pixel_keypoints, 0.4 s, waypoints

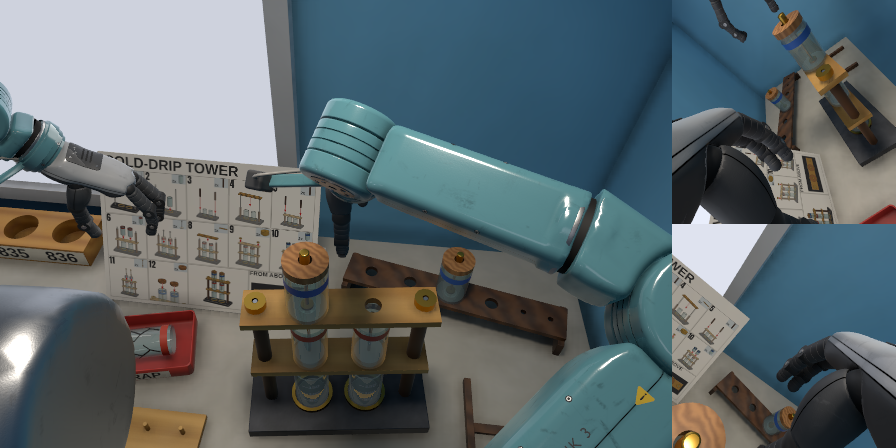R 17 -5 660, -1 69 73, 22 -71 67, 72, tips 15 3 125, 24 90 126, 6 90 126. L -296 3 734, -1 68 73, -98 13 -13, 60, tips 15 -9 124, 24 -84 125, 7 -85 125. Base. Camera 894, 1 -68 -73

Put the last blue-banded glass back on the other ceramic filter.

R587423703573549686579479674t500500500i500501500m500501500 L259403499256508499318497500t500500500i500500500m500500500 B500500500
